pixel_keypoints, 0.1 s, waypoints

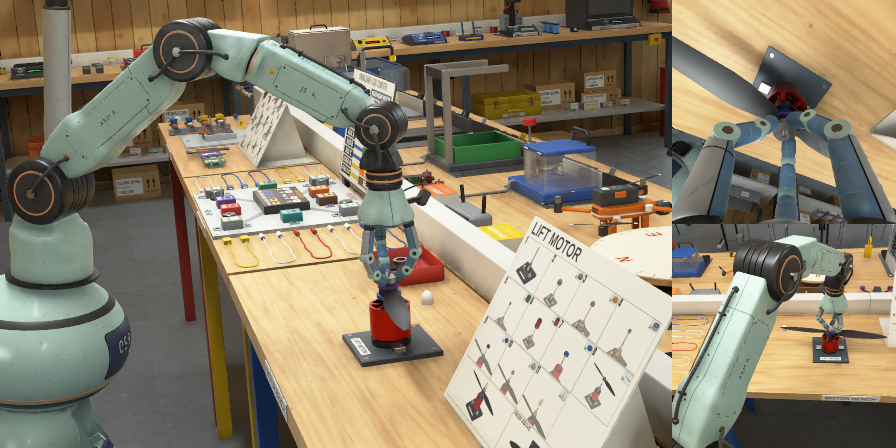R 87 84 1802, 5 97 25, 20 23 -95, 19, tips 0 -16 145, 16 2 145, -14 15 146. Base. Camera 662, -6 -97 -25

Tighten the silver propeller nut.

R548470499552570495550577503t501516492i473506488m513470486 B500500500
